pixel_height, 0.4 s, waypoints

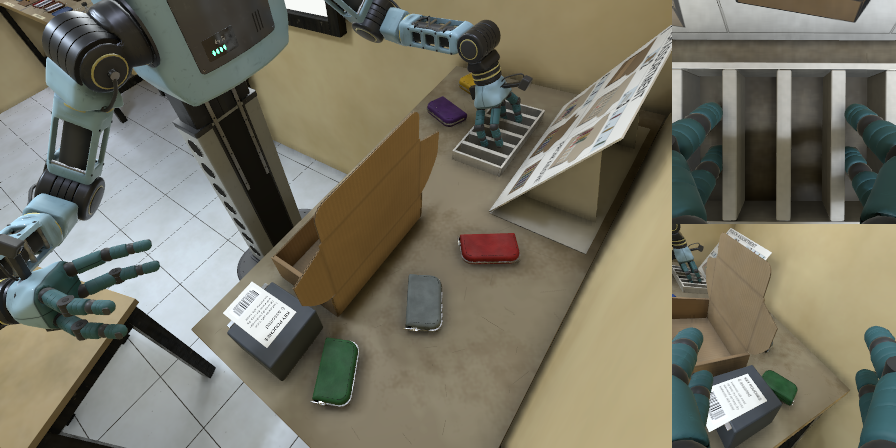R -332 380 237, 98 13 14, 18 -36 -91, 112, tips 19 -66 131, 19 66 131, -19 66 131, -19 -66 131. L 311 630 745, 31 91 -26, -64 0 -77, 87, tips 19 51 131, 19 -52 131, -19 -52 131, -19 52 131. Base. Camera 659, -12 78 62, 99 16 0

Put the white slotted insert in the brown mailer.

R128284279 L500132021500500500483t500490501i500516501m500516501r500483501 B500500500
